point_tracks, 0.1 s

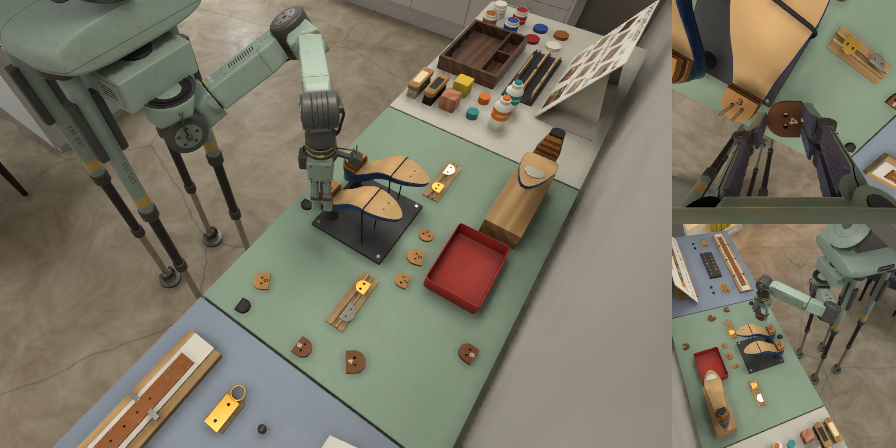R -30 -67 969, 0 58 81, -8 81 -58, 43. Base. Camera 1732, 0 -58 -82
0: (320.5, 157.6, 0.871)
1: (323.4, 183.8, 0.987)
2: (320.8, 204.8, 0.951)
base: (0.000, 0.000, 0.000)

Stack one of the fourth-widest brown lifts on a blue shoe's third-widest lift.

0: (322.1, 143.6, 0.874)
1: (319.8, 172.7, 0.987)
2: (327.1, 189.7, 0.957)
